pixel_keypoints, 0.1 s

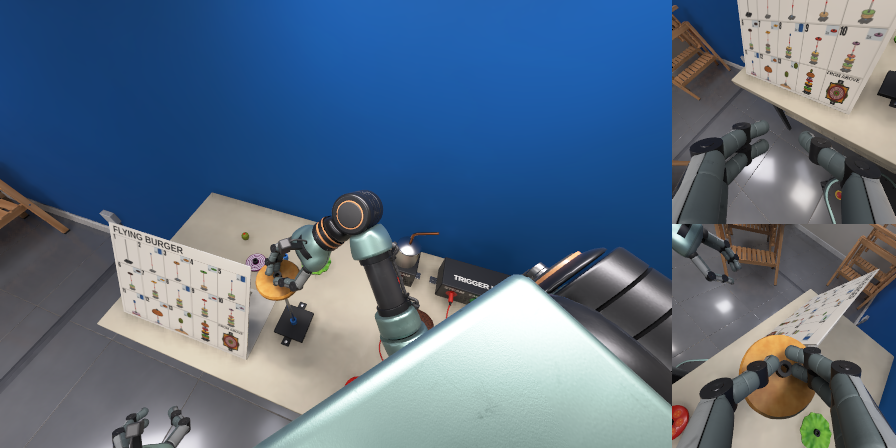R -124 105 586, -69 54 48, -42 -84 34, 8, tips 0 -14 145, 12 9 145, -12 15 147. L -343 372 539, -36 -8 93, 93 -2 36, 32, tips 0 25 146, 12 -24 147, -12 -24 147. Base. Head -30 52. Camera 1700, 0 -62 -79

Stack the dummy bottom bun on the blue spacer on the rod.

R477534511441582512439569507t500505498i500500500m500494498 L304864500339780502304793498t500500500i500500500m500500500
